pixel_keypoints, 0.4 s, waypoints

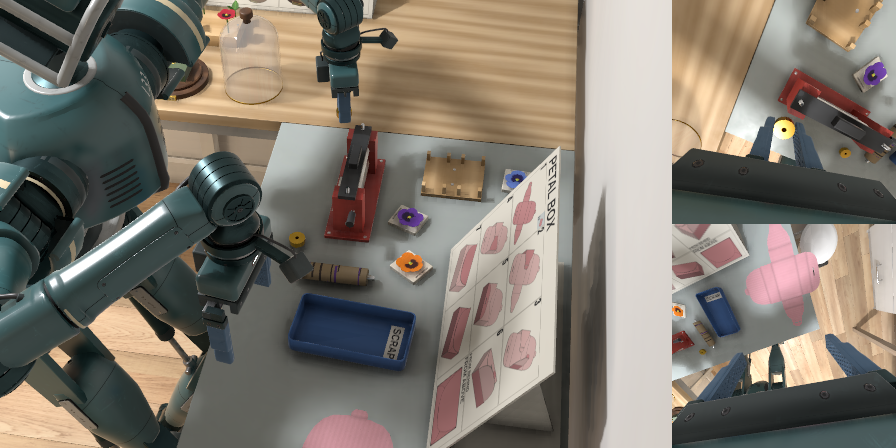R -109 107 1193, 3 69 73, -31 70 -65, 110. L 14 -205 1806, 3 69 73, 8 72 -69, 27. Base. Camera 1305, -3 -69 -73

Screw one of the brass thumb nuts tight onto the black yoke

L524255494531345496520325492 B500500500
